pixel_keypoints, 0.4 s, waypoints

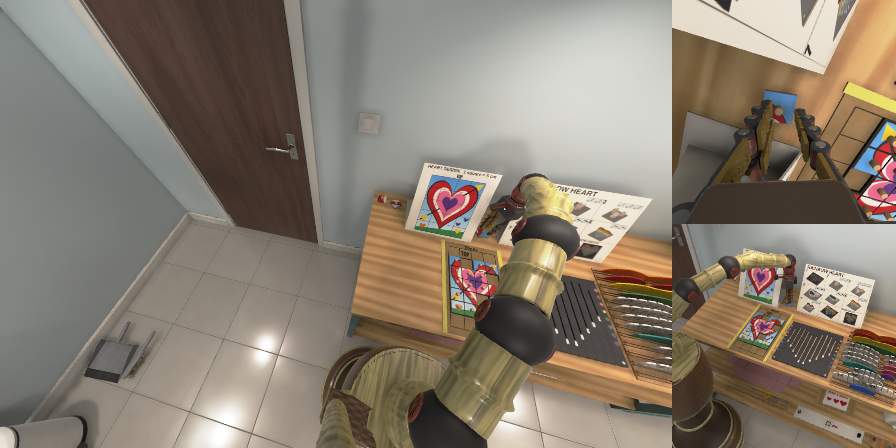R 695 20 1017, -1 57 82, 17 81 -56, 27. Base. Camera 905, 0 -56 -83

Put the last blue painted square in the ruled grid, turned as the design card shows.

R666480506647498506653511507 B500500500
